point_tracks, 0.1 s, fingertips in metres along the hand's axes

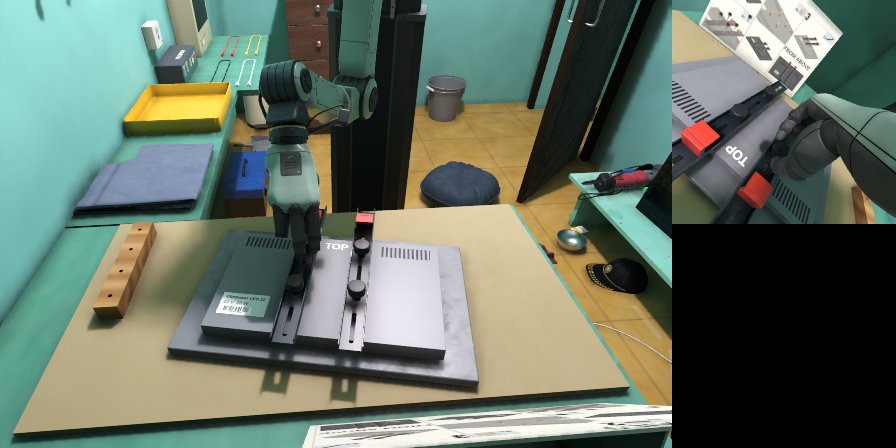R -53 23 754, 1 78 62, 8 62 -78, 30, tips 19 32 148, 31 80 149, 8 81 150, -13 49 78. Base. Camera 595, -1 -78 -62
0: (301.3, 178.7, 0.680)
1: (304.8, 227.3, 0.774)
2: (305.4, 245.3, 0.735)
3 thumb: (0.019, 0.032, 0.148)
4 index: (0.031, 0.080, 0.149)
5 middle: (0.008, 0.081, 0.150)
6 ring: (-0.013, 0.049, 0.078)
base: (0.000, 0.000, 0.000)

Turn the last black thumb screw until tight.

0: (300.3, 179.2, 0.679)
1: (300.0, 228.3, 0.772)
2: (309.7, 244.7, 0.736)
3 thumb: (0.020, 0.032, 0.148)
5 middle: (0.008, 0.080, 0.150)
6 ring: (-0.013, 0.048, 0.079)
